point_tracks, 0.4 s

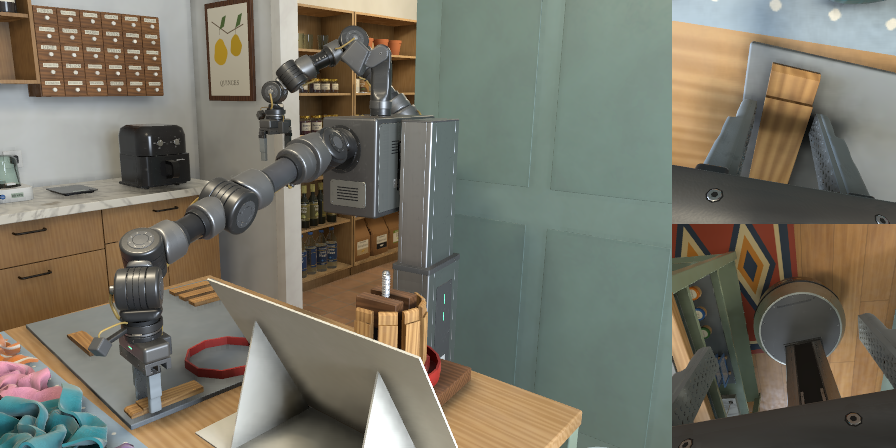R -201 -231 1939, 0 97 22, 57 -18 80, 110. L -336 313 1031, 0 98 22, -67 -16 73, 43. Base. Camera 563, 0 -97 -22
0: (274.4, 118.3, 1.912)
1: (262.3, 156.3, 1.887)
2: (287.5, 152.8, 1.991)
10: (142.2, 335.4, 1.005)
11: (139.8, 391.4, 1.054)
12: (155.1, 404.8, 1.009)
base: (0.000, 0.000, 0.000)

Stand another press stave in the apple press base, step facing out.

0: (274.4, 118.3, 1.913)
1: (262.3, 156.2, 1.887)
2: (287.5, 152.8, 1.991)
10: (142.3, 336.7, 1.005)
11: (144.5, 396.8, 1.040)
12: (150.0, 401.7, 1.023)
